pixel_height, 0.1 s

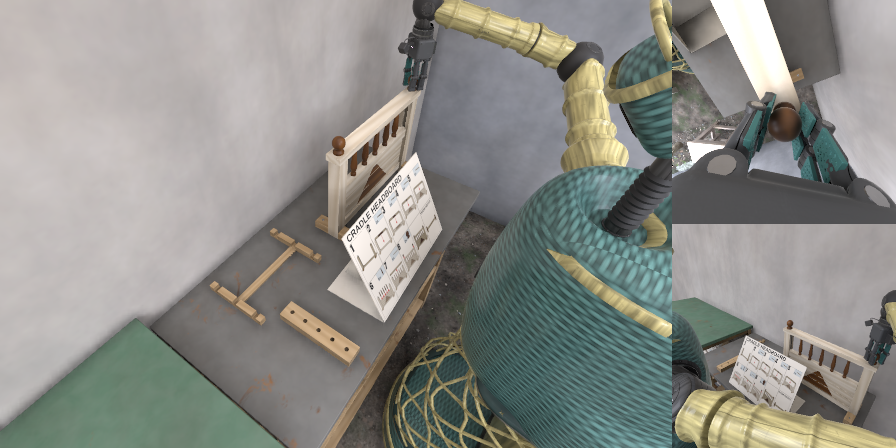R 271 558 1165, 0 100 0, -29 0 96, 33. Base. Camera 919, 1 74 68, 100 -2 0

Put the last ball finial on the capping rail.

R412082359500508500490 B500500500
